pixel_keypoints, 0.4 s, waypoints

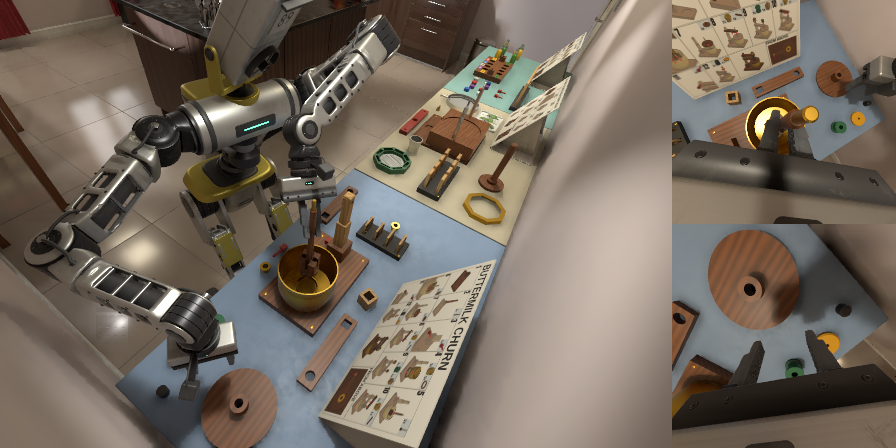R -249 281 652, -12 66 75, -95 16 -29, 58. L -52 16 691, 7 96 26, -95 15 -28, 13. Base. Camera 1581, 12 -66 -74

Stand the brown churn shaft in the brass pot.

R365672498397697499356715499 L470457567470535566477534560 B500500500
